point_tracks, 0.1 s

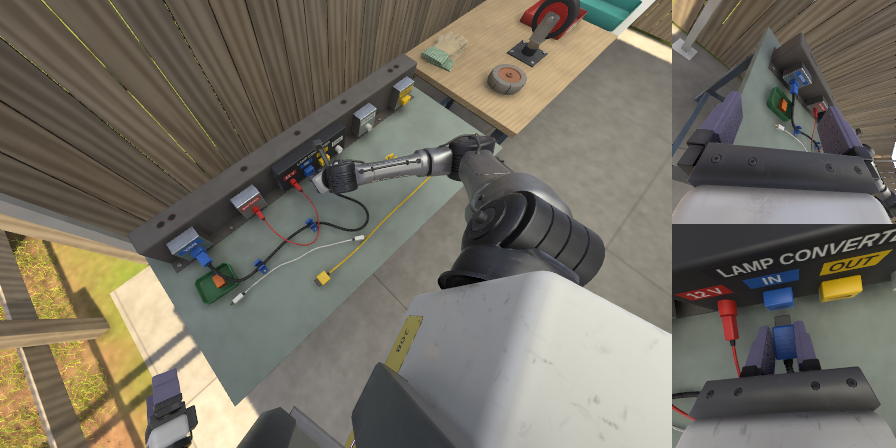R -58 -156 755, -45 -18 88, 74 -63 25, 26. L -361 343 464, -52 -68 52, 49 -74 -46, 94. Base. Head -57 69. Camera 717, 0 -36 -93
0: (333.6, 176.8, 0.650)
1: (312.7, 180.8, 0.750)
2: (323.0, 172.9, 0.761)
10: (168.5, 459.6, 0.401)
11: (164.5, 377.1, 0.437)
12: (157.0, 398.9, 0.490)
base: (0.000, 0.000, 0.000)
head: (-0.999, 1.200)

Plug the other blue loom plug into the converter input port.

0: (332.6, 176.1, 0.651)
1: (315.0, 178.1, 0.754)
2: (319.6, 174.5, 0.759)
10: (168.4, 459.8, 0.401)
11: (164.4, 377.2, 0.437)
12: (156.9, 399.1, 0.490)
head: (-0.996, 1.200)
